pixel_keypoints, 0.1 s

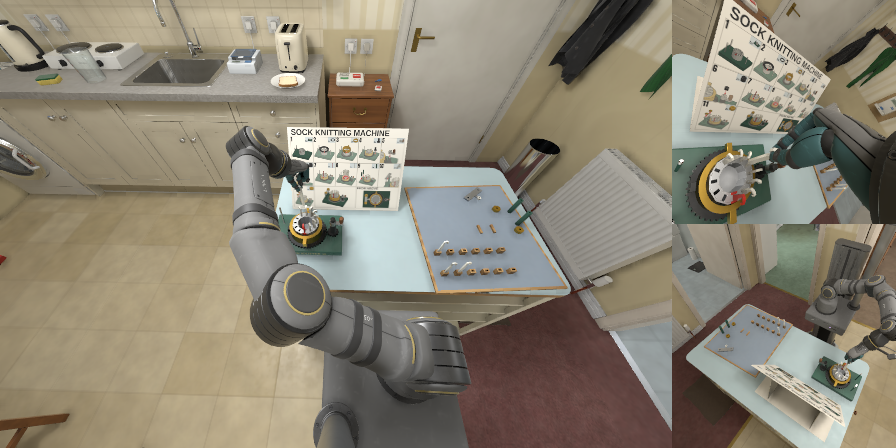R -103 -105 640, 0 59 81, 72 -56 40, 0, tips 13 33 105, 15 43 106, 6 38 53. Base. Camera 697, 0 -59 -81

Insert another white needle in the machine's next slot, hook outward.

R448405558451458546458450553t502511497i501491497m500500500 B500500500
